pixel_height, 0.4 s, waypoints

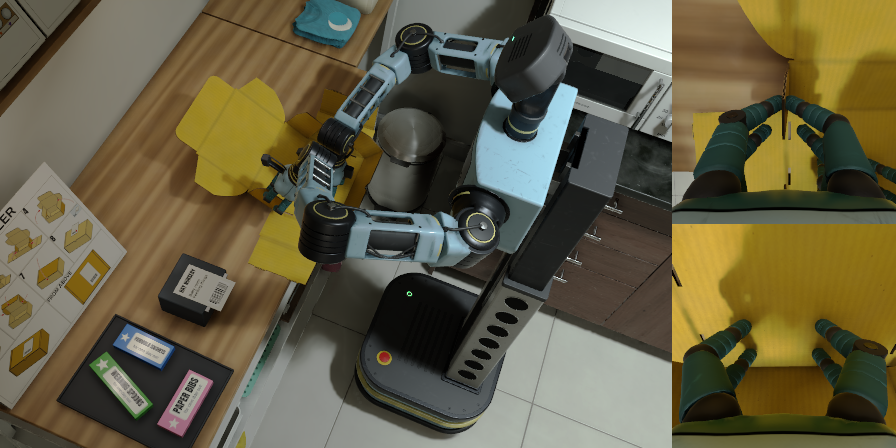R 103 1503 1012, -1 100 0, 36 0 93, 65, tips 19 -41 131, 19 40 130, -19 41 131, -19 -41 131. L -31 1444 949, -41 90 16, 36 0 93, 0, tips 19 7 130, 19 -6 131, -19 -22 130, -19 23 131. Base. Camera 1520, 7 85 52, 100 -8 0

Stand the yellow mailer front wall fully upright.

R328191008500500499505t500498500i500503501m500502500r500498500 L291204067497500494501t500482491i500532476m500500500r500500500 B500500500
